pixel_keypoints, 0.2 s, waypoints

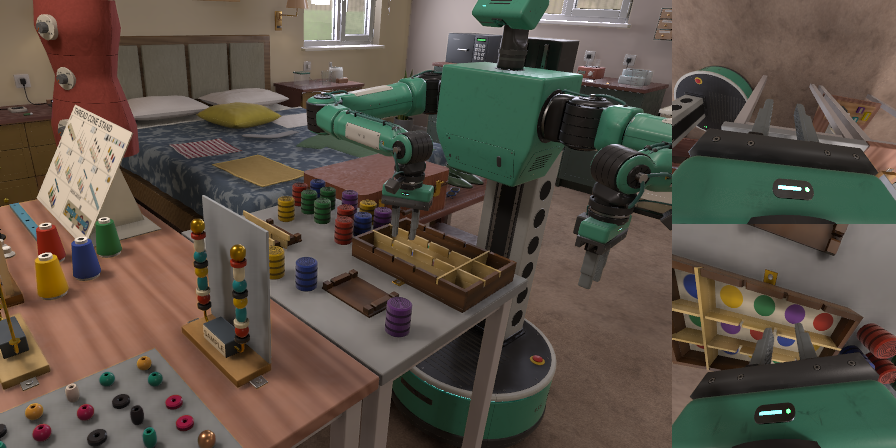R 163 21 1178, -3 92 40, -93 -17 32, 32. L 468 98 905, -4 91 41, -74 25 -63, 32. Base. Camera 591, 4 -91 -41

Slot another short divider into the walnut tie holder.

R548436517555507521534502514 L768489500 B500500500
